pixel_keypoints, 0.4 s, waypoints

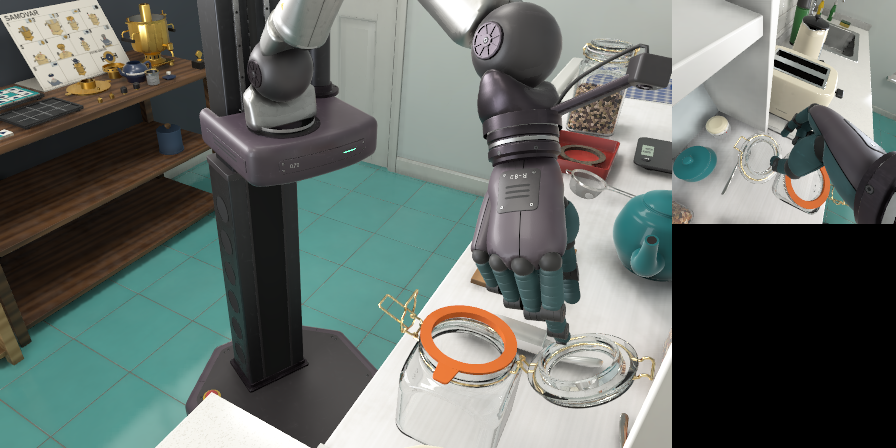R 203 76 483, 40 82 41, -46 57 -68, 22, tips 15 21 125, 15 72 126, 6 44 74, -10 40 66, -21 39 59. Base. Camera 543, 0 -84 -54

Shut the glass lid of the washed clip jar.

R755507452793625473792677484t500503500i500498500m500500500r500500500l501500500 B500499500
